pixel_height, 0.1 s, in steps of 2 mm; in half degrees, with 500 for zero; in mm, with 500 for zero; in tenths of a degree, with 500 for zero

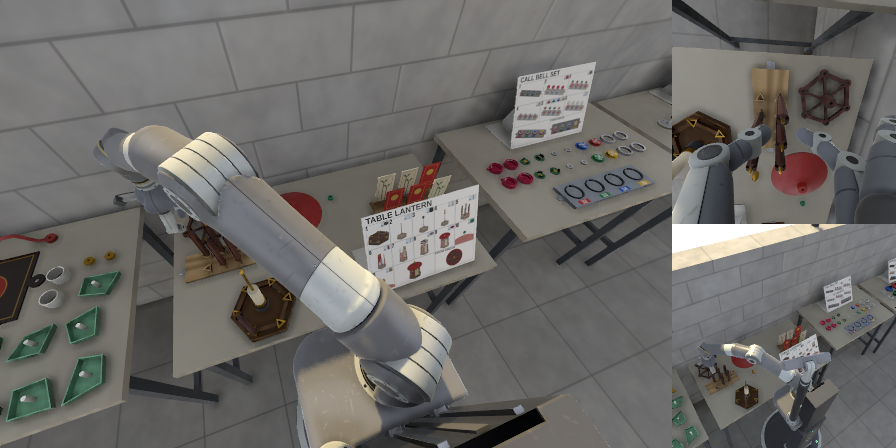R -481 679 503, -2 100 6, -32 -7 95, 32, tips 0 -29 175, 30 122 159, 0 27 178, -30 124 157. Base. Camera 1681, 0 81 58, 100 0 0

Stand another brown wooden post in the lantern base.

R180220499501500500501t500500500i500503497m500499500r500500500 B500500500
